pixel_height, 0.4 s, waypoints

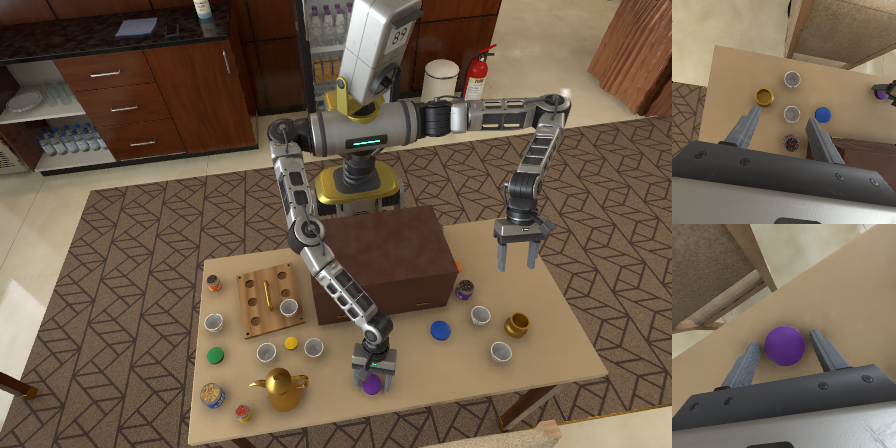R 47 1089 337, -6 94 -34, -98 0 19, 71. L 421 847 550, 3 87 -48, -100 0 -7, 64. Base. Camera 1105, -4 77 64, 100 5 0

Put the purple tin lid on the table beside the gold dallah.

R371382019500500500471
